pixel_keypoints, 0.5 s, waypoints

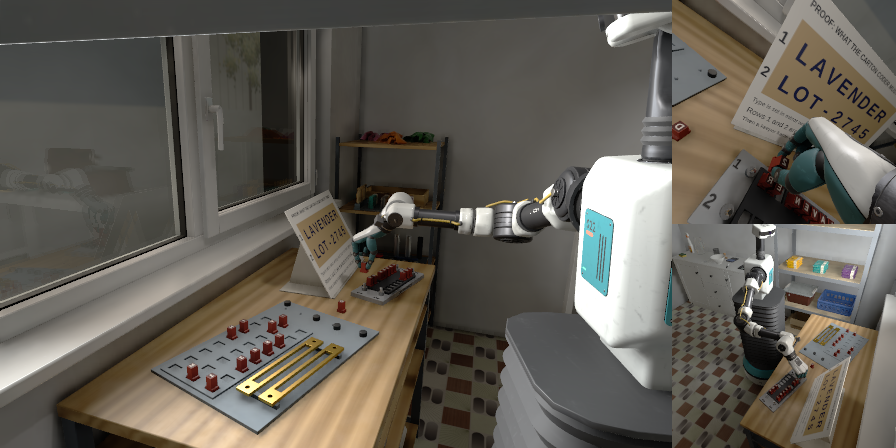R 86 126 1330, -2 97 24, -86 -14 49, 6, tips 15 30 124, 16 58 126, 7 44 70, -10 40 62, -21 39 56. Base. Camera 544, 2 -97 -25

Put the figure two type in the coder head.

R532500517533555518529554515t501505499i501495499m500500501r500500500l500500501 B500500500
